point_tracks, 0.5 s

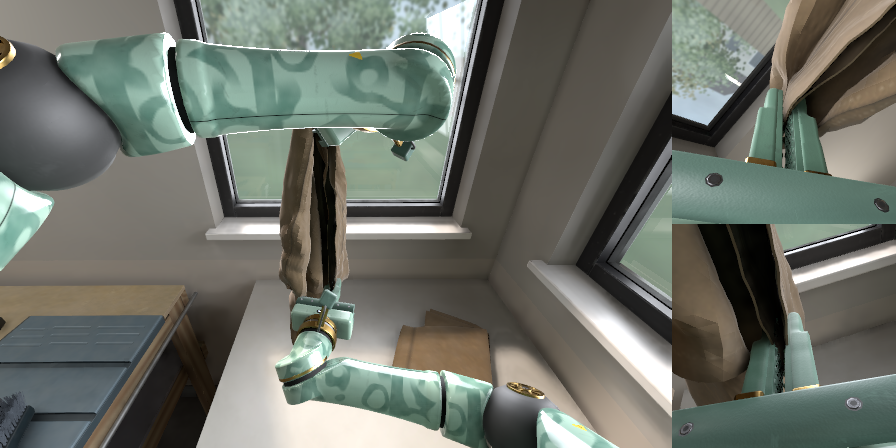R -3 133 599, 21 -45 87, 98 10 -19, 4. L -26 -177 438, -47 -24 85, -71 67 -20, 4. Base. Head 0 30. Camera 792, 0 -86 -50
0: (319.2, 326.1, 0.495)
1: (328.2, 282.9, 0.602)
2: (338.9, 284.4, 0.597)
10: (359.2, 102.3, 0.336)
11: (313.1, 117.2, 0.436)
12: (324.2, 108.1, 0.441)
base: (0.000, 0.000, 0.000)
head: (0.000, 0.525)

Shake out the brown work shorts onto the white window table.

0: (344.9, 323.1, 0.481)
1: (343.9, 283.2, 0.593)
2: (355.8, 281.9, 0.588)
10: (329.2, 100.7, 0.329)
11: (293.0, 123.3, 0.433)
12: (301.3, 114.9, 0.437)
